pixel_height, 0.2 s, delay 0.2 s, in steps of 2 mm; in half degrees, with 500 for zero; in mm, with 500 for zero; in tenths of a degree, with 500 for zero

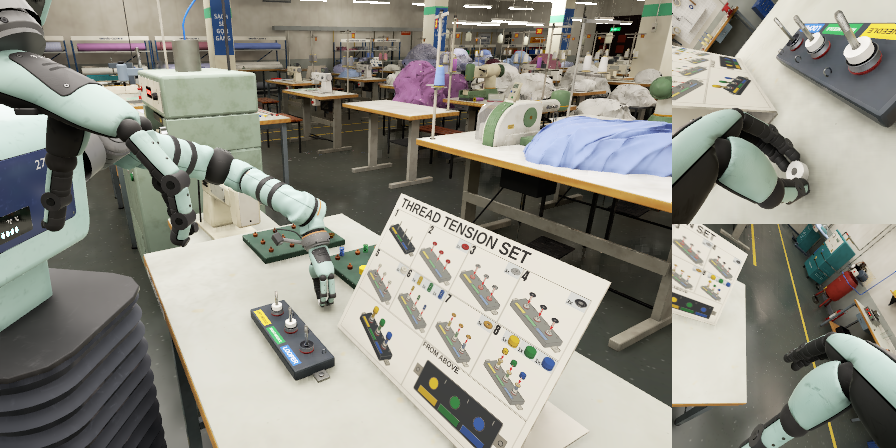R -154 112 292, 0 100 0, 99 0 -15, 81, tips 13 -10 103, 18 89 104, 3 90 105. L -34 522 870, 2 100 -2, -46 3 89, 16, tips 13 -22 104, 20 -51 106, 6 -51 106. Base. Camera 1336, 0 37 93, 100 1 0

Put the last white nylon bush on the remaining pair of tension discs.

R116220612 L322297409500500500484t500494499i500501499m500501499 B500500500
